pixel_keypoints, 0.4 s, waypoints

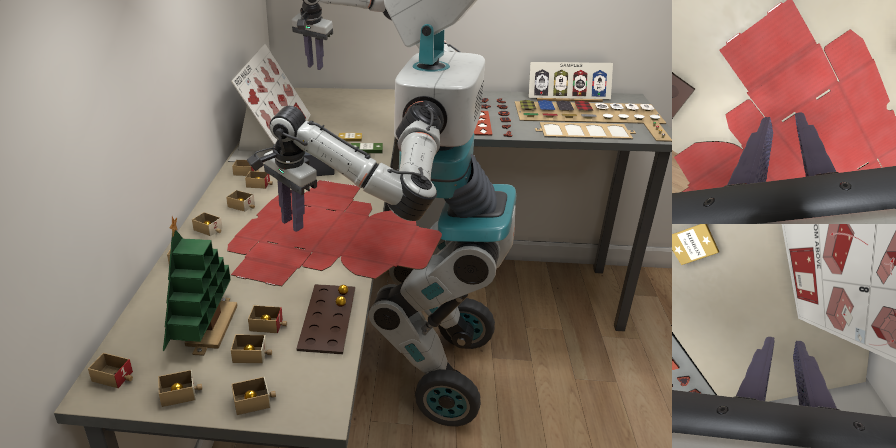R -71 -548 2194, 4 69 73, -88 -32 35, 26. L -102 -7 1502, 0 78 62, -69 -45 57, 31. Base. Camera 1649, -3 -86 -50

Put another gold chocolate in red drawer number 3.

R476213500484263500473258500 L484486432477542436499550445 B500500500
